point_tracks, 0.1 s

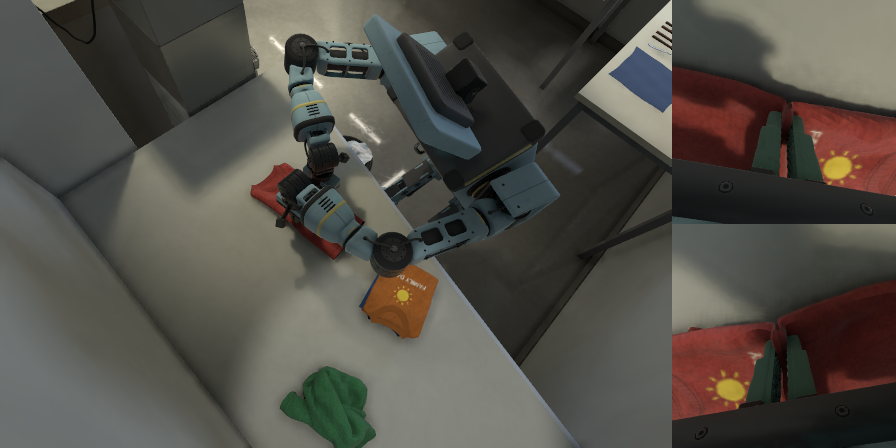R -53 -105 1205, -9 38 92, 78 60 -17, 8. L -127 -20 1162, -9 38 92, -78 -61 18, 8. Base. Camera 1117, 8 -39 -92
0: (320.8, 172.4, 1.094)
1: (315.5, 188.6, 1.207)
2: (322.0, 193.6, 1.202)
10: (294.4, 199.9, 1.052)
11: (291.6, 213.9, 1.165)
12: (298.2, 219.2, 1.160)
base: (0.000, 0.000, 0.000)

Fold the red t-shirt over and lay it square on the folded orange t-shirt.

0: (321.2, 167.1, 1.066)
1: (315.9, 184.2, 1.179)
2: (322.4, 189.1, 1.174)
10: (293.8, 194.9, 1.024)
11: (291.1, 209.8, 1.137)
12: (297.8, 215.1, 1.132)
